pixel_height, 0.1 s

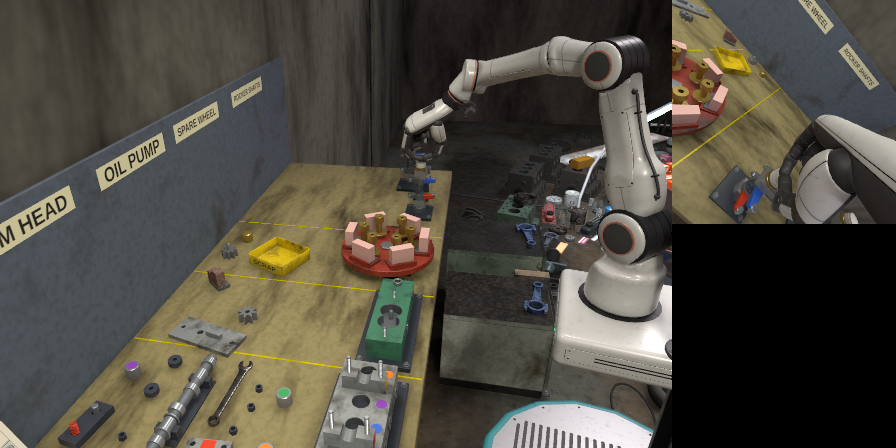R 237 561 1484, 2 99 15, -99 0 14, 0, tips 23 58 153, 27 72 155, 9 64 90, -14 60 80, -31 59 72. Camera 737, -2 46 89, 100 4 0

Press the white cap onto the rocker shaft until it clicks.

R421161173500500500500t503513492i502489493m500500501r500500501l501500500
